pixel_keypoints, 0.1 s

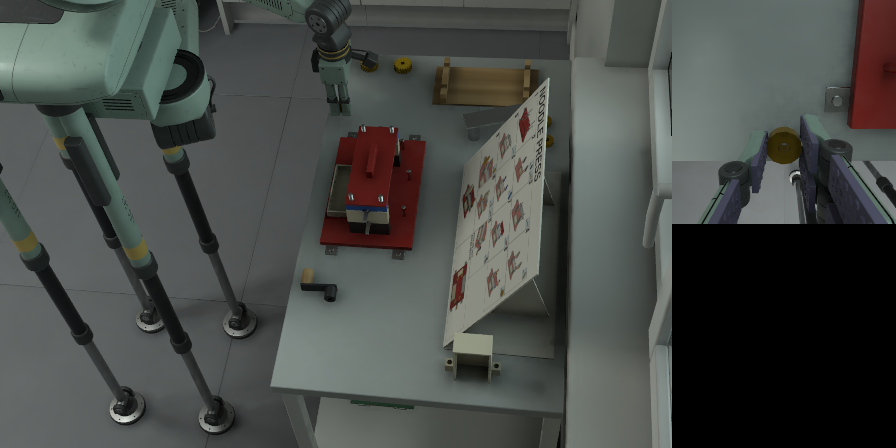R 13 -255 2072, 11 59 80, -16 80 -57, 24. Base. Camera 1560, -11 -59 -80

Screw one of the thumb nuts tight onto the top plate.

R500255493507307492505326494 B500500500
